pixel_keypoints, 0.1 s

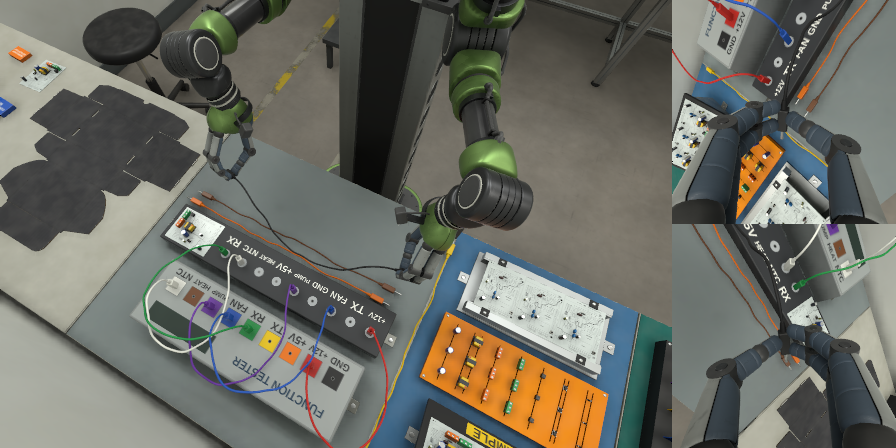R -225 -114 752, -16 83 53, -74 25 -62, 5, tips 0 -10 143, 12 12 146, -12 12 146. L 133 84 668, -36 73 58, 0 -63 78, 5, tips 0 10 143, 12 -12 147, -12 -12 146. Base. Camera 796, -1 -42 -91

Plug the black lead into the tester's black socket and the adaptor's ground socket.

R404326463405418439396418445t500531480i500472485m500473486 L607492459565561440568572446t500478488i500520490m500519491 B500500500
